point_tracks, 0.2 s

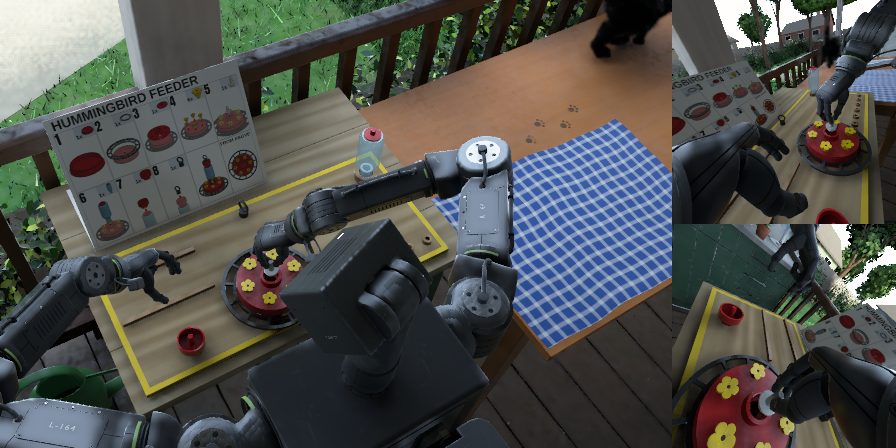R -130 77 1377, -8 58 81, -99 -15 1, 4, tips 13 30 104, 20 47 106, 5 47 105, -9 36 47, -18 35 43. L -307 111 1260, 42 59 69, -15 79 -59, 50, tips 13 -8 104, 20 -71 105, 5 -70 105, -8 -34 55, -18 -33 50. Base. Camera 1281, 8 -58 -81
0: (270.2, 226.5, 1.280)
1: (275.9, 262.2, 1.376)
2: (264.0, 260.4, 1.377)
3: (0.013, 0.030, 0.104)
4: (0.020, 0.047, 0.106)
5: (0.005, 0.047, 0.105)
6: (-0.009, 0.036, 0.047)
7: (-0.018, 0.035, 0.043)
10: (126.4, 246.3, 1.177)
11: (161.9, 299.7, 1.239)
12: (173.1, 267.5, 1.280)
13: (0.013, -0.008, 0.104)
14: (0.020, -0.071, 0.105)
15: (0.005, -0.070, 0.105)
16: (-0.008, -0.034, 0.055)
17: (-0.018, -0.033, 0.050)
base: (0.000, 0.000, 0.000)

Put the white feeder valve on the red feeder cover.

0: (273.2, 226.5, 1.285)
1: (275.2, 263.1, 1.380)
2: (265.4, 261.4, 1.379)
3: (0.014, 0.041, 0.100)
4: (0.018, 0.040, 0.104)
5: (0.005, 0.042, 0.103)
10: (126.5, 246.2, 1.177)
11: (162.0, 299.7, 1.239)
12: (173.2, 267.5, 1.281)
15: (0.005, -0.071, 0.105)
